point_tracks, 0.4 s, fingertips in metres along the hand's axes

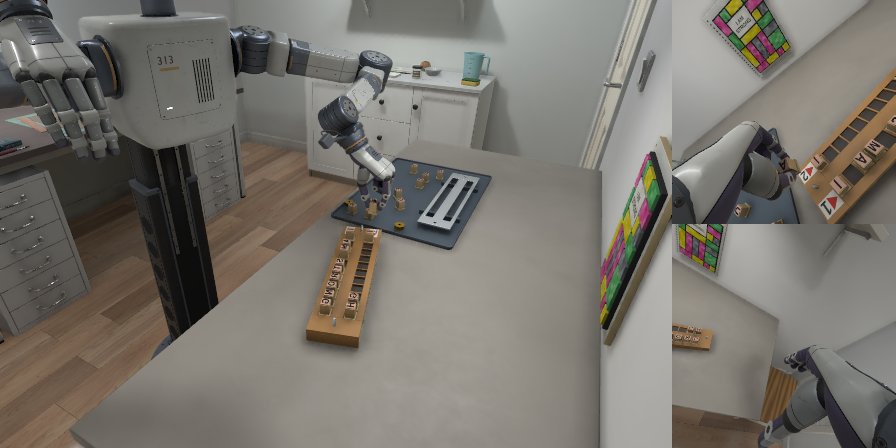R -312 -110 528, -1 86 50, 73 35 -59, 96, tips 15 -12 123, 21 106 124, 4 106 125, -13 107 122, -28 104 102. L 92 -48 1006, -1 87 50, -91 -22 36, 5, tips 16 -33 124, 16 -61 125, 6 -45 62, -10 -42 56, -22 -42 50. Base. Camera 1434, 1 -86 -50
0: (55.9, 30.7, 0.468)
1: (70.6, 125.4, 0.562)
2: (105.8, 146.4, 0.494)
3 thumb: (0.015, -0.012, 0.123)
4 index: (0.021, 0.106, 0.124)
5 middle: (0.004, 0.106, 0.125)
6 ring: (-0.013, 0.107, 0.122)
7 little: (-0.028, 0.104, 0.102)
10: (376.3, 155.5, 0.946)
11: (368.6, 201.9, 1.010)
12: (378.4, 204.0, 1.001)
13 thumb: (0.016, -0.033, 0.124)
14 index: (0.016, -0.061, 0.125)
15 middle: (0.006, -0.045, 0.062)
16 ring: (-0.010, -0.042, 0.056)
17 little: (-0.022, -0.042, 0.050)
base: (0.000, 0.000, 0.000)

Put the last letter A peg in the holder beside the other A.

0: (55.4, 30.9, 0.467)
1: (70.4, 125.6, 0.562)
2: (105.5, 146.5, 0.494)
10: (369.6, 178.9, 0.888)
11: (362.7, 227.2, 0.950)
12: (371.5, 228.0, 0.947)
13 thumb: (0.017, -0.049, 0.119)
14 index: (0.019, -0.045, 0.120)
